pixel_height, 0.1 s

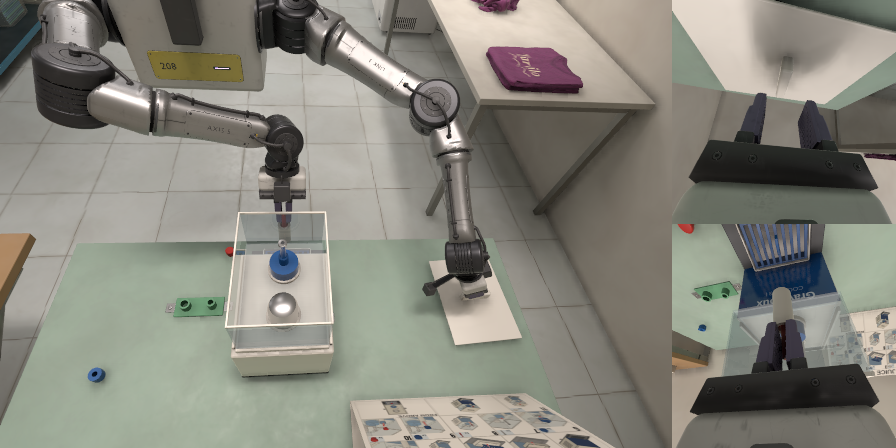R -64 623 470, 3 94 -35, 100 0 7, 9. L 409 781 393, 47 88 6, -12 -1 99, 42. Base. Camera 877, 7 81 58, 100 -8 0

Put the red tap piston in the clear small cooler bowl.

R283213251500500500491
